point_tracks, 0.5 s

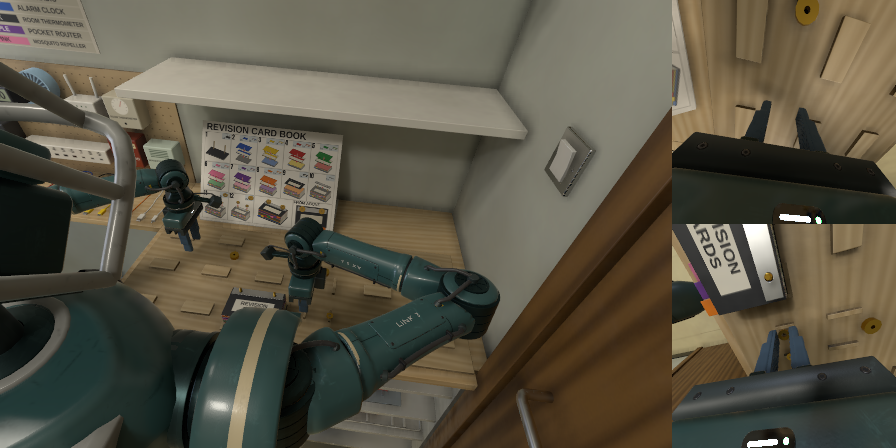R -72 183 771, -6 76 65, 12 -64 76, 15. L -389 46 900, -6 75 65, -11 65 -75, 36. Base. Camera 700, 6 -76 -65
0: (303.9, 267.3, 0.693)
1: (302.3, 308.3, 0.758)
2: (305.2, 295.7, 0.785)
10: (180.6, 205.2, 0.821)
11: (186.6, 247.4, 0.878)
12: (195.7, 233.2, 0.921)
base: (0.000, 0.000, 0.000)

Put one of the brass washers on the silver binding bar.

0: (268.3, 244.7, 0.664)
1: (270.1, 288.7, 0.730)
2: (273.8, 277.5, 0.754)
10: (180.5, 205.2, 0.821)
11: (186.6, 247.3, 0.879)
12: (195.7, 233.2, 0.921)
